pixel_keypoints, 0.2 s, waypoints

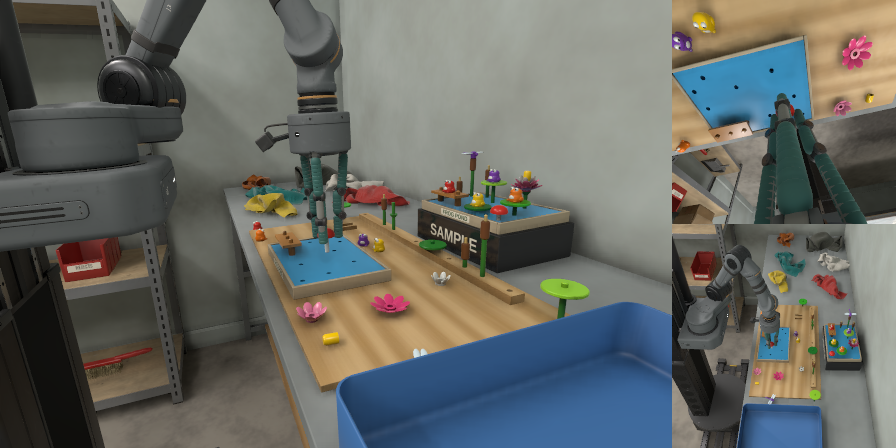R -18 13 650, 5 96 27, 76 14 -64, 29. Base. Camera 279, -5 -96 -26

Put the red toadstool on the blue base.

R467418449463523448481529452
